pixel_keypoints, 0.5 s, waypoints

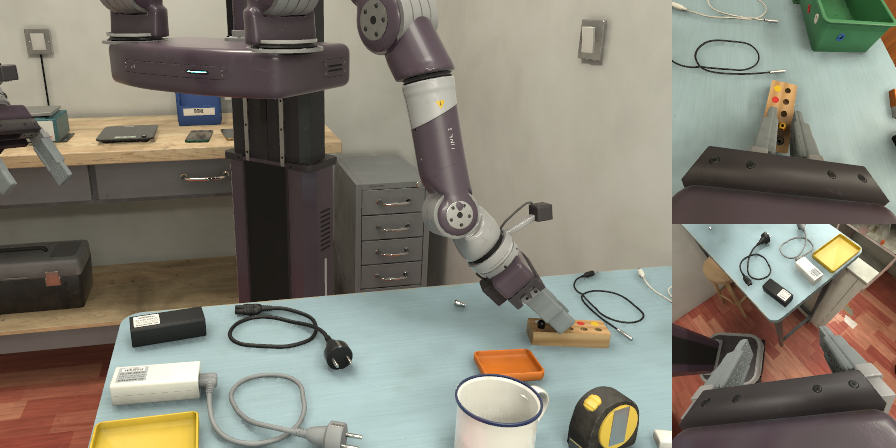R -454 -69 949, 59 81 -7, -38 19 -90, 94. L 318 132 899, 73 66 19, -6 34 -94, 21. Camera 467, 0 -94 -33

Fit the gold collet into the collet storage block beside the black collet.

R158337500229424500168439500 L658518488721616477710588498
